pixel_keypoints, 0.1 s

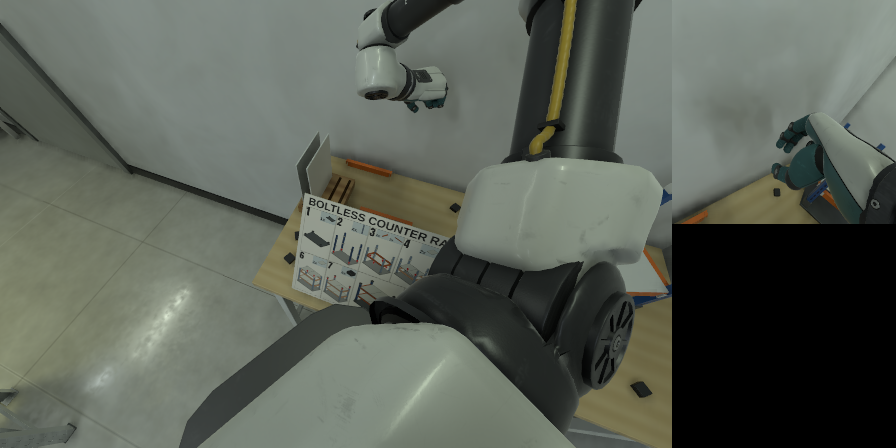R 212 -294 660, 28 18 94, 88 -45 -17, 23, tips 15 28 124, 23 65 125, 6 66 125, -10 40 66, -22 39 60. Base. Head -38 57. Camera 763, 0 -53 -85

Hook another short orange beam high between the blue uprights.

R584282533576336526589326528t500500500i500499500m500500500r500500500l501500499 B500500500 E500499
